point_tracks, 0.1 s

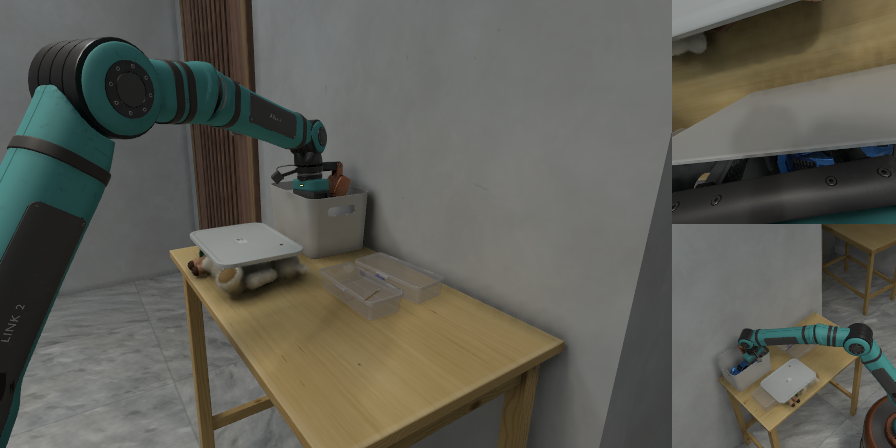R -59 5 1064, 6 98 18, -54 -12 83, 76. Base. Camera 370, 1 -96 -28
0: (308.9, 178.4, 1.042)
1: (321.8, 227.1, 1.024)
2: (303.6, 222.6, 1.104)
base: (0.000, 0.000, 0.000)

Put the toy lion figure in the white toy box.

0: (308.6, 180.3, 1.043)
1: (321.1, 228.8, 1.028)
2: (304.1, 224.4, 1.103)
